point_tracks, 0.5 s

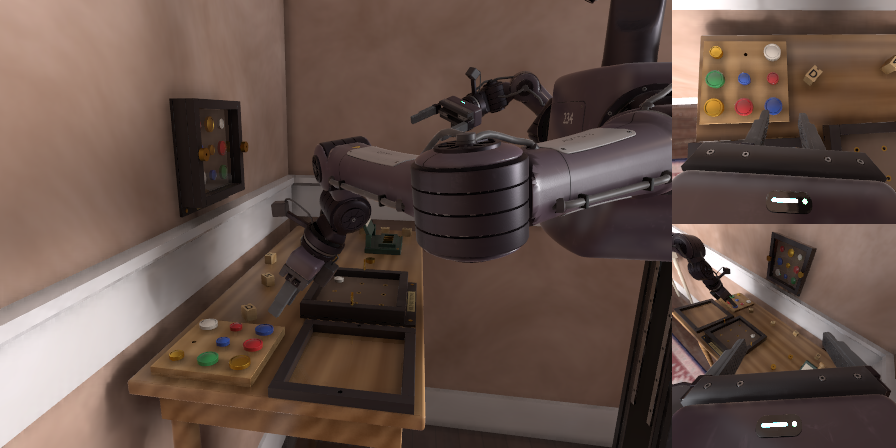R 235 -245 1101, -87 43 -24, -45 -51 73, 110. L -92 135 753, -51 78 36, 30 -23 93, 41. Base. Camera 383, 0 -97 -25
0: (466.3, 108.3, 1.130)
1: (444.8, 135.1, 1.054)
2: (413.3, 117.3, 1.149)
10: (316.1, 248.5, 0.710)
11: (288.9, 294.6, 0.781)
12: (274.1, 308.8, 0.725)
base: (0.000, 0.000, 0.000)

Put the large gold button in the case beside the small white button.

0: (466.4, 108.2, 1.130)
1: (444.8, 135.1, 1.054)
2: (413.3, 117.3, 1.149)
10: (281.7, 272.8, 0.621)
11: (250.9, 324.3, 0.687)
12: (234.9, 343.9, 0.628)
